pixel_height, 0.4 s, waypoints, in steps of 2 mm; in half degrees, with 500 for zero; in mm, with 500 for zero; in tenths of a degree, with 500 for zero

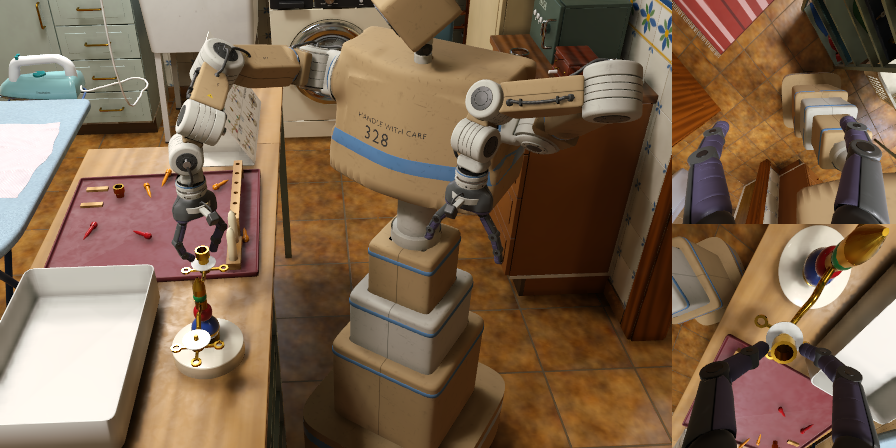R -294 911 1183, 0 100 1, -81 1 -58, 35, tips 0 -26 146, 0 25 147. L 240 854 1118, 0 100 0, -84 0 54, 126, tips 0 75 146, 0 -74 147. Base. Camera 1894, -1 58 81, 100 1 0

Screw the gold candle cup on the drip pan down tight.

R201250491500396500501t500500500i500500500 L463244520 B500500500
